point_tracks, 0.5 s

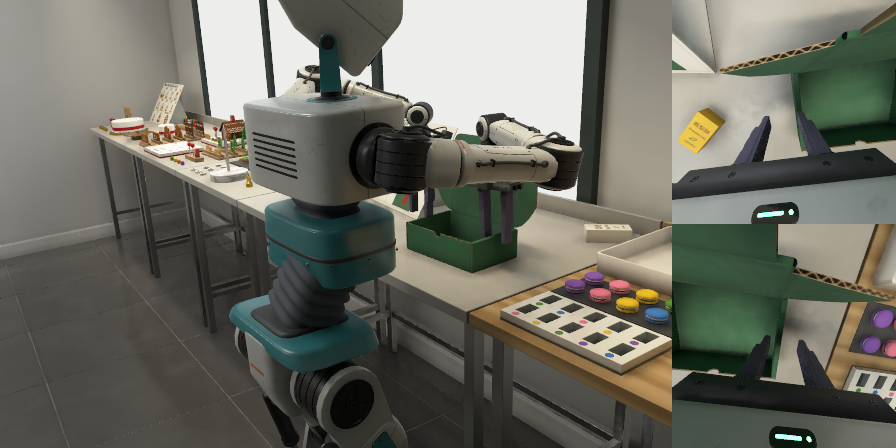R 383 28 1500, 9 96 26, 56 17 -81, 50. L 232 -39 1714, 6 95 32, 56 23 -80, 50. Base. Camera 582, -6 -95 -30
0: (494.1, 185.7, 1.469)
1: (484.5, 232.2, 1.529)
2: (507.0, 237.5, 1.472)
10: (419.7, 165.7, 1.675)
11: (429.0, 211.5, 1.686)
12: (411.9, 205.9, 1.741)
base: (0.000, 0.000, 0.000)

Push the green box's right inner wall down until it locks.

0: (500.3, 183.3, 1.453)
1: (491.1, 230.7, 1.512)
2: (514.0, 235.6, 1.455)
10: (419.8, 171.1, 1.680)
11: (428.2, 216.8, 1.693)
12: (411.0, 210.4, 1.748)
